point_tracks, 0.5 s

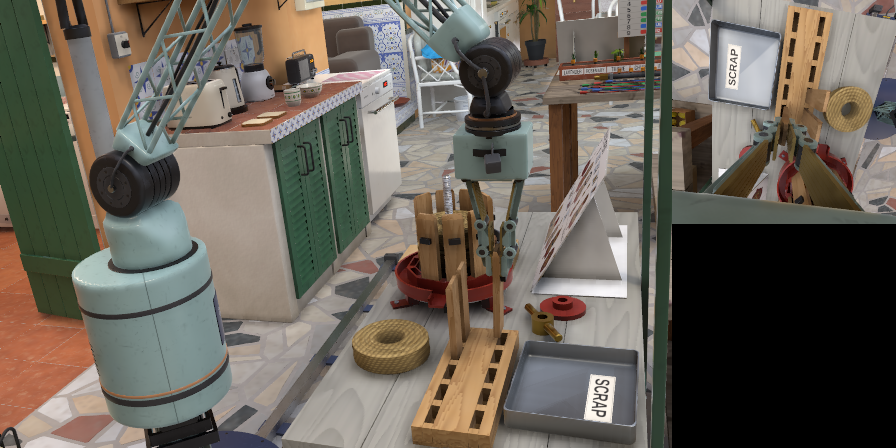R 284 65 1222, 12 93 36, -93 -3 38, 11. Base. Camera 690, -13 -94 -33
0: (494.4, 195.8, 1.179)
1: (505.7, 260.4, 1.216)
2: (487.8, 259.6, 1.227)
base: (0.000, 0.000, 0.000)

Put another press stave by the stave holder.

0: (506.8, 204.8, 1.142)
1: (508.8, 266.1, 1.199)
2: (497.0, 264.6, 1.206)
